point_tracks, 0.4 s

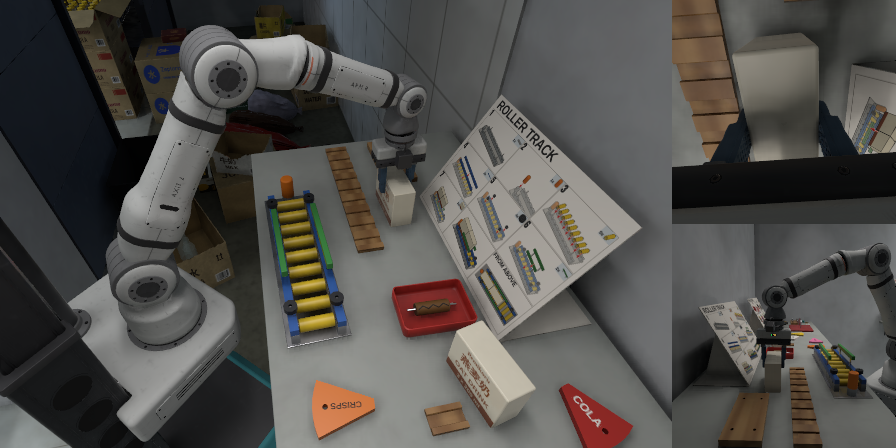R 139 -92 973, 2 72 69, 98 -16 15, 52. Base. Camera 683, -1 -72 -69
0: (398.7, 140.1, 0.890)
1: (379.4, 186.1, 0.968)
2: (408.5, 181.7, 0.978)
base: (0.000, 0.000, 0.000)

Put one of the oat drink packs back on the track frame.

0: (399.4, 130.9, 0.874)
1: (381.5, 178.2, 0.952)
2: (407.7, 174.3, 0.961)
base: (0.000, 0.000, 0.001)
